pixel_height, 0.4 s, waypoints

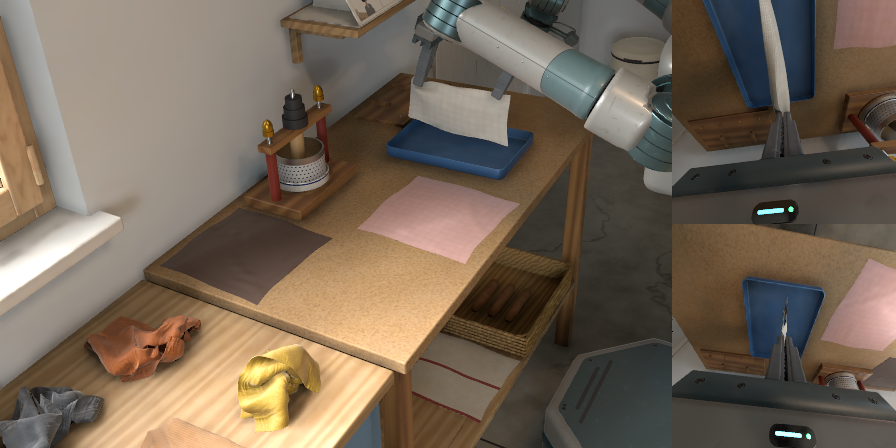R 315 813 1783, -35 91 21, -53 0 -85, 2. L 144 816 1891, -26 95 16, -53 -1 -85, 2. Base. Camera 990, -4 54 84, 100 7 0

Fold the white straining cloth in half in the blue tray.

R508087162500500500500 L431075158501500500498 B500500500
